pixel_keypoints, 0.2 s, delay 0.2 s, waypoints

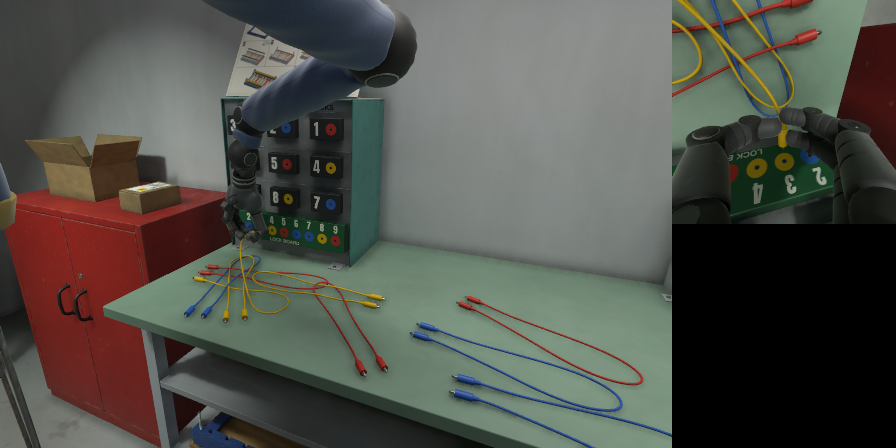R -263 38 1134, -11 82 56, -84 -38 39, 0, tips 0 -14 159, 15 4 160, -15 13 161. Base. Camera 464, 1 -95 -31

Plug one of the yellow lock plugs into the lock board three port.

R415462519418515518413511517t500513492i500491495m500489494 B500501500
